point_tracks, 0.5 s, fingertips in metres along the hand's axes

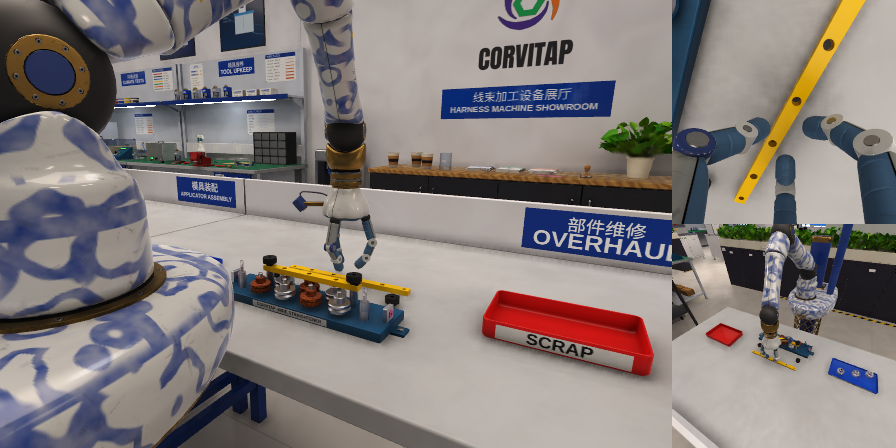R 19 74 793, 0 97 22, 56 -18 81, 33, tips 0 -22 146, 22 14 147, -21 14 147. Base. Camera 1111, 0 -98 -22
0: (344.9, 200.5, 0.766)
1: (337.2, 263.6, 0.772)
2: (351.6, 256.7, 0.814)
3 thumb: (0.000, -0.022, 0.146)
4 index: (0.022, 0.014, 0.147)
5 middle: (-0.021, 0.014, 0.147)
base: (0.000, 0.000, 0.000)

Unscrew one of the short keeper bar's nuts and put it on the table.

0: (327.6, 171.0, 0.740)
1: (313.6, 233.4, 0.768)
2: (342.6, 233.8, 0.765)
3 thumb: (0.000, -0.026, 0.146)
4 index: (0.022, 0.013, 0.146)
5 middle: (-0.023, 0.013, 0.146)
